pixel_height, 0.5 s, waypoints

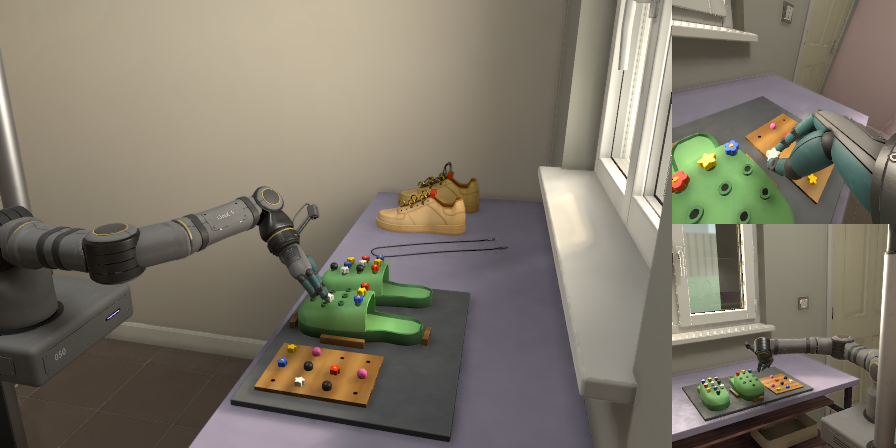R -27 500 1018, 56 83 3, 5 0 -100, 5, tips 13 26 105, 14 49 106, 6 37 55. Base. Camera 617, 0 33 94, 100 1 0

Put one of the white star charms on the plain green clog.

R341284113500500498495t501509497i501491497m500500498 B500500500
